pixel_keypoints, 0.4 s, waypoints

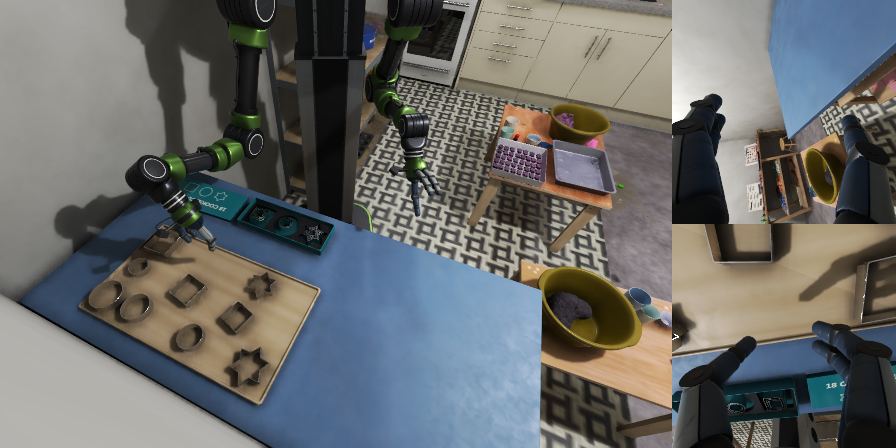R -390 50 895, 0 64 77, -88 -37 30, 62, tips 0 -40 145, 12 39 147, -12 39 147. L 267 -66 931, 16 92 -35, -7 36 93, 126, tips 0 75 145, 12 -74 147, -12 -74 147. Base. Camera 1612, 1 -64 -77

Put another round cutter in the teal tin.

R277505474311556473290534480t500500500i500501500m500500500 L577415500 B500500500
